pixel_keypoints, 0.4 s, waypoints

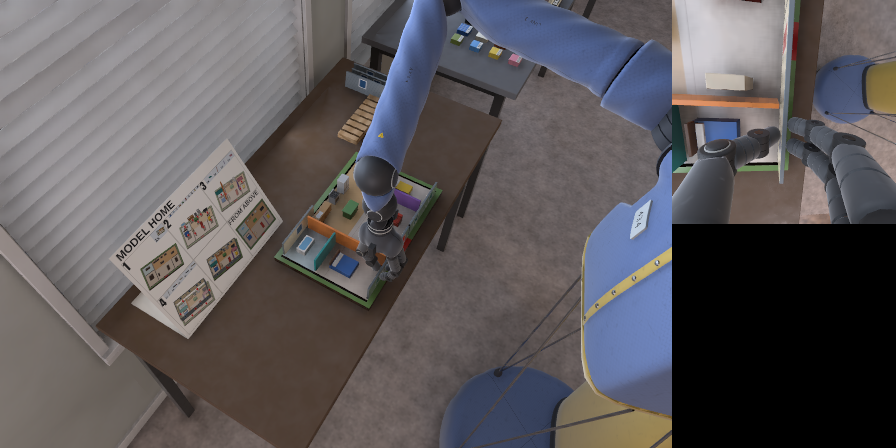R 117 113 1395, 8 60 80, 85 38 -37, 8, tips 0 -16 176, 15 14 178, -15 14 178. Base. Camera 1285, 1 -57 -82

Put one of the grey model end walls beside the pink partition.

R544524500539559501550568499t500497500i500503500m500503500 B500500500
